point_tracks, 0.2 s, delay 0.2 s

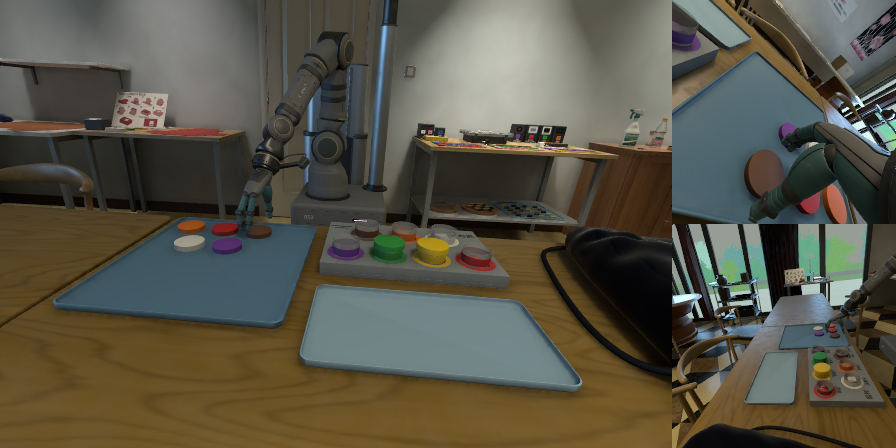R -177 -9 730, -5 93 36, -41 31 -86, 77, tips 12 -6 105, 20 84 105, 5 84 106. Base. Camera 299, 4 -93 -36
0: (255.1, 166.8, 0.687)
1: (269.9, 212.9, 0.772)
2: (243.5, 225.8, 0.689)
3: (0.012, -0.006, 0.105)
4: (0.020, 0.084, 0.105)
5: (0.005, 0.084, 0.106)
base: (0.000, 0.000, 0.000)

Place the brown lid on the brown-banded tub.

0: (255.1, 169.1, 0.689)
1: (269.7, 215.0, 0.774)
2: (243.5, 227.9, 0.691)
3: (0.012, -0.004, 0.105)
4: (0.020, 0.083, 0.105)
5: (0.005, 0.083, 0.106)
